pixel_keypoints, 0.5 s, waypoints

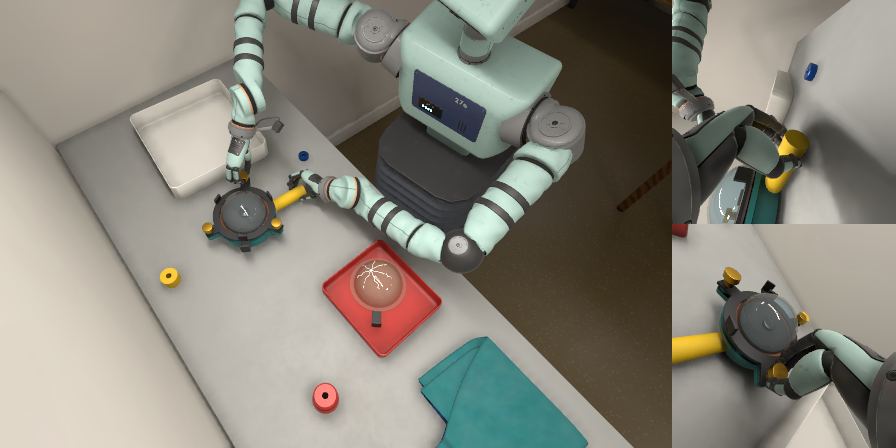R -239 -125 1082, 0 47 88, -47 78 -42, 18, tips 13 24 104, 17 55 105, 3 54 106. L -102 -86 1137, -54 41 73, 56 83 -5, 25, tips 12 -21 104, 17 -58 105, 2 -59 105. Base. Camera 979, 1 -48 -88

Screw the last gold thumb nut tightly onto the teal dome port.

R396382500410427492402427507t501515495i500489497m501493497 L484418500464458501458445500t509449464i499539477m502524488 B500500500
